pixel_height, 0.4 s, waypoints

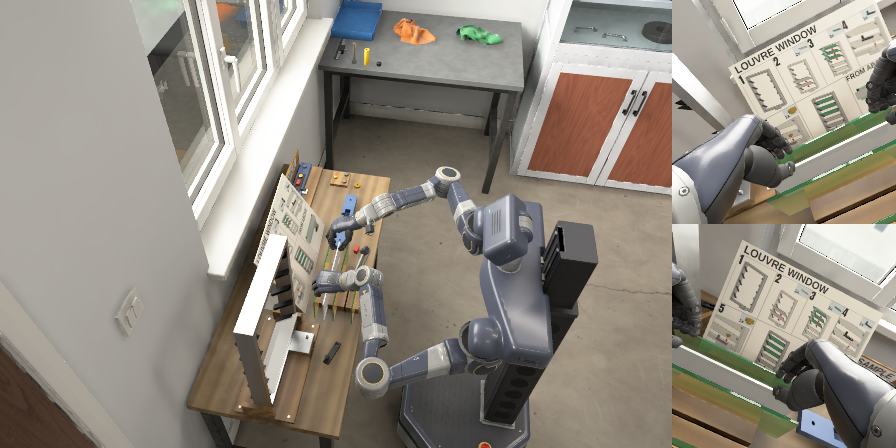R -9 1483 1221, -23 95 -21, -96 -19 20, 10, tips 15 34 125, 21 59 126, 4 59 125, -13 60 122, -27 62 109. L -44 1483 1053, -13 95 29, 96 19 -19, 10, tips 15 -34 124, 21 -59 126, 4 -59 125, -12 -60 122, -28 -62 109. Base. Camera 1617, -1 74 67, 100 1 0

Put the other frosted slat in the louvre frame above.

R336252100500500500498t500502500i500497500m500498500r500498499l500498500 L326290100500500500498t500498500i500503500m500502500r500503500l500502500 B500499500
